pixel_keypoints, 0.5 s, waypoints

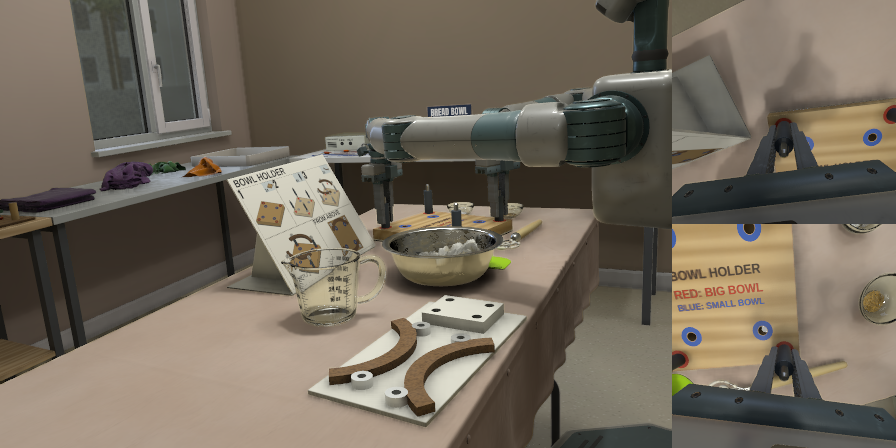R 468 -35 1745, 9 97 22, 85 -19 49, 25. L 144 -16 1782, 8 97 22, 69 -21 69, 25. Base. Camera 445, -8 -97 -22

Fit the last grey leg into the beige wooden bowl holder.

R660417500651482496669476504 L545430500556487506540495495 B500500500
